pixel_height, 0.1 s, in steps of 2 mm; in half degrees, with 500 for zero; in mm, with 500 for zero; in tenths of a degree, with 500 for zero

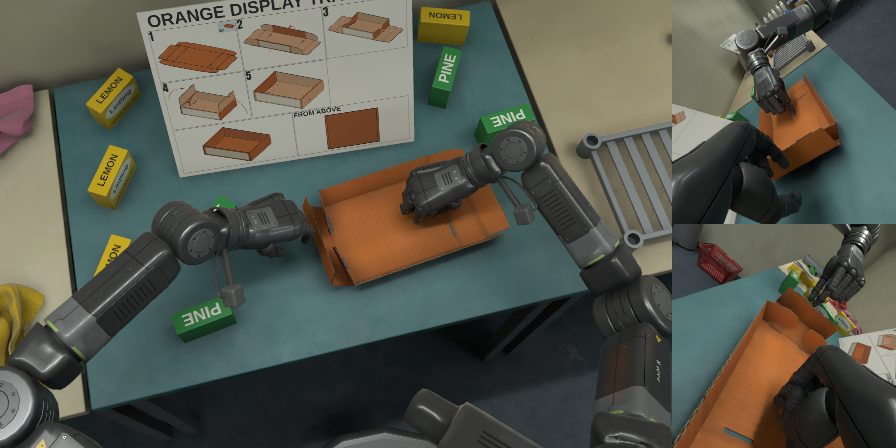R 150 1146 465, -19 98 -3, -94 -20 -27, 0, tips 21 44 80, 17 51 125, 6 44 75, -10 41 66, -23 39 60. L -62 1075 391, 17 98 8, -89 18 -42, 17, tips 15 -24 125, 15 -69 125, 6 -44 74, -10 -40 66, -21 -39 60. Base. Camera 1939, 1 93 37, 100 -1 0

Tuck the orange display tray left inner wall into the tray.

R418224386499500497500t500500500i499511502m500500500r500500500l500500500 L297245424501500497499t500500500i499499501m500500500r500500500l500500500 B500500500
